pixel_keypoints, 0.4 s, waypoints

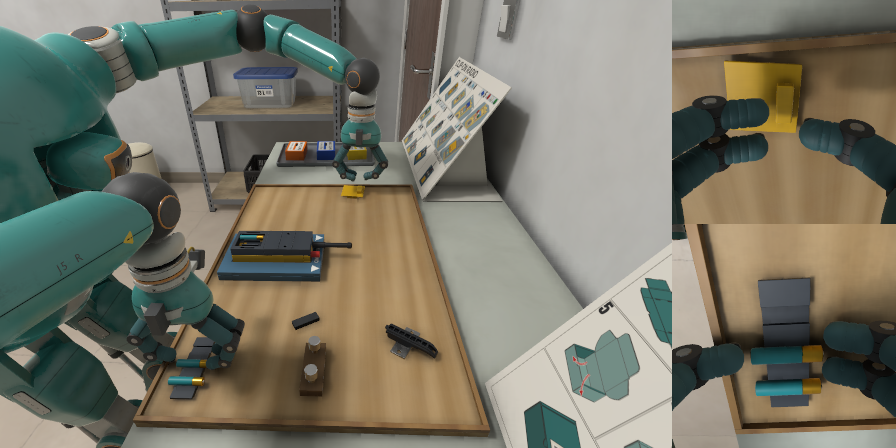R -191 182 487, 2 84 54, 100 0 -4, 44, tips 0 -32 130, 12 30 130, -12 30 130. L 58 -108 879, 1 84 54, 99 8 -14, 17, tips 0 17 129, 12 -16 131, -12 -17 130. Base. Camera 430, -2 -84 -54

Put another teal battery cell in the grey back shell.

R335602499339700499378701500t500506500i500495500m500495500 L524360500528433501516431499t500500500i500500500m500500500
